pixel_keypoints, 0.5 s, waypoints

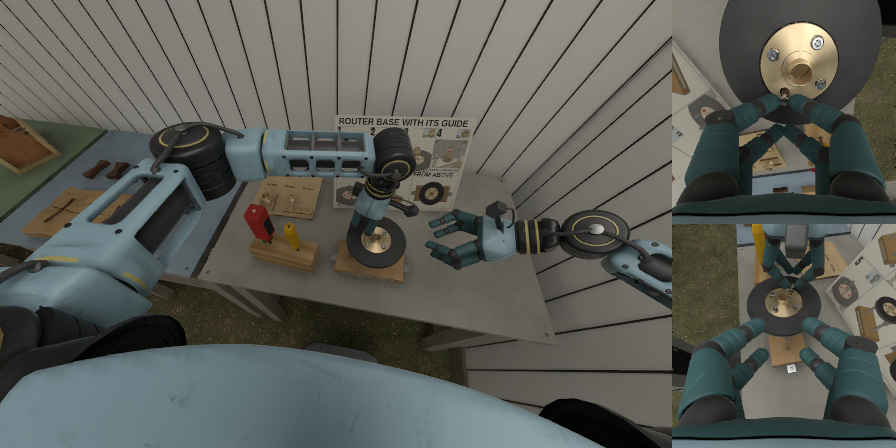R 216 33 481, -77 7 64, 35 -79 51, 35, tips 18 -26 130, 19 26 131, -19 25 131, -19 -25 131. L 71 -2 561, -10 50 86, -43 76 -49, 8, tips 18 13 130, 19 -12 130, -19 -7 130, -19 7 130. Base. Head 10 57. Camera 651, 0 -54 -84

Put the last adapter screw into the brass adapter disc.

R668519500597535503600508497t500500500i500500500m500499500r500500500 L537456515525504516528495509t500499500i500501500m500503499r500496499 E499500
